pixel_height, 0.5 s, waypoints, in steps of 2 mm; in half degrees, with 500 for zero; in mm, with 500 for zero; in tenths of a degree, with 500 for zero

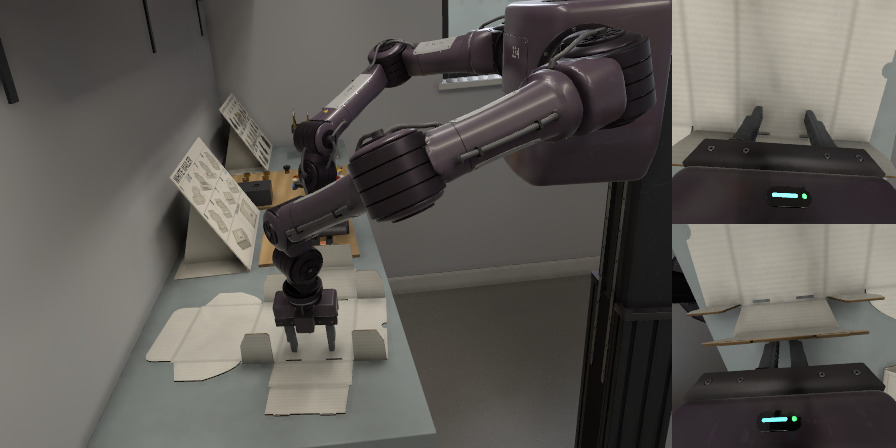R -72 551 1112, -1 99 -14, -100 0 7, 14. L -94 599 875, 2 97 24, 100 0 -7, 60. Base. Camera 1476, -3 38 92, 100 8 0

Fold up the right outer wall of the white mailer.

R323249476496500500511 L312348433500500500500 B500500500
